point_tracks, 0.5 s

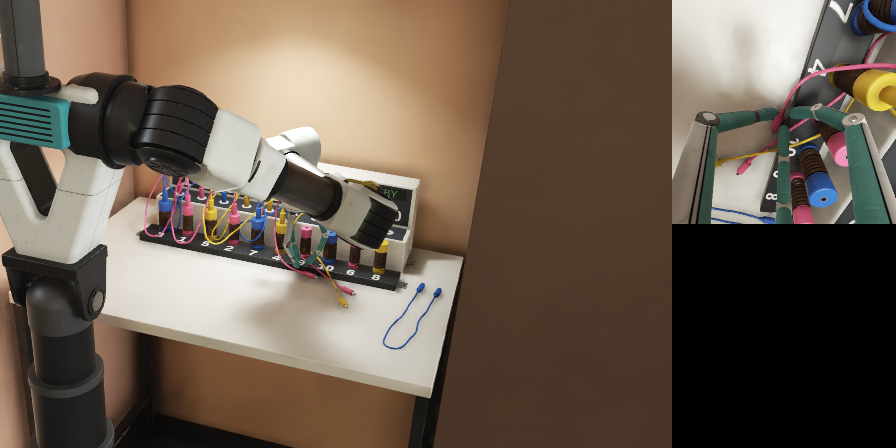R -82 86 1730, -1 87 49, 50 -42 76, 18, tips 0 -16 199, 13 8 199, -13 8 199. Base. Camera 864, 8 -90 -43
0: (299.7, 214.6, 1.672)
1: (295.8, 262.9, 1.716)
2: (304.5, 255.5, 1.745)
3: (0.000, -0.016, 0.199)
4: (0.013, 0.008, 0.199)
5: (-0.013, 0.008, 0.199)
base: (0.000, 0.000, 0.000)

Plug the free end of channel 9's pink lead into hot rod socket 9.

0: (287.8, 225.5, 1.644)
1: (272.6, 253.3, 1.737)
2: (287.5, 247.9, 1.753)
3: (0.000, -0.016, 0.200)
4: (0.014, 0.009, 0.200)
5: (-0.014, 0.009, 0.200)
